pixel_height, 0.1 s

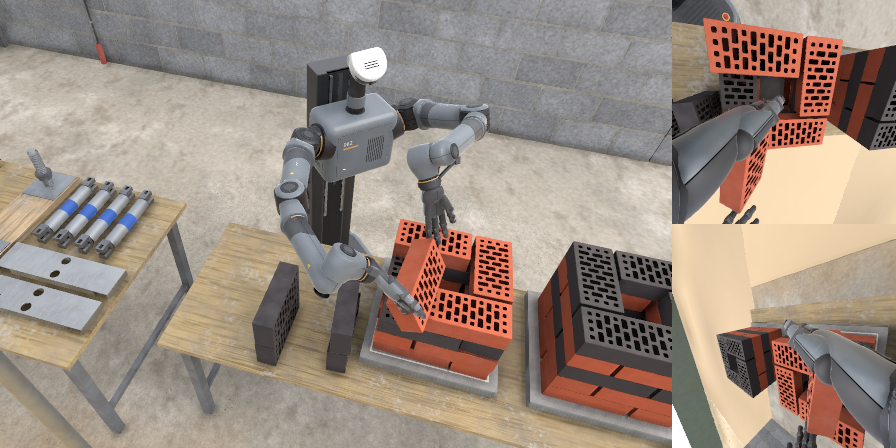R 256 918 713, 91 -5 40, 23 88 -41, 28, tips 58 103 74, 33 143 96, 6 153 101, -23 157 77. L 375 937 894, 48 28 -83, 4 -95 -30, 28, tips 58 -103 74, 33 -143 96, 6 -153 101, -22 -145 96. Base. Camera 1455, 3 72 69, 100 -5 0

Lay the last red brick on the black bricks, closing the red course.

R426268550512499493501t500500500i500500500m500500499r505459541 L453229529488493508501t500500500i500501501m500500500r503530523 B500500520
